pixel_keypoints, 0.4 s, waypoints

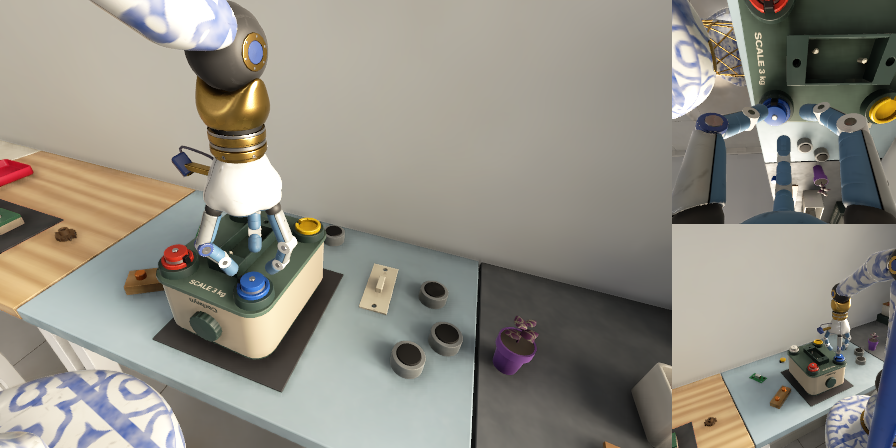R -112 44 456, -4 82 57, 81 -30 50, 42, tips 0 -29 146, 25 14 146, -25 14 146. Base. Camera 495, 5 -82 -57

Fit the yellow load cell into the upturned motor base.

R428352792415461759450446749t500500500i501500500m499500500 B500500500
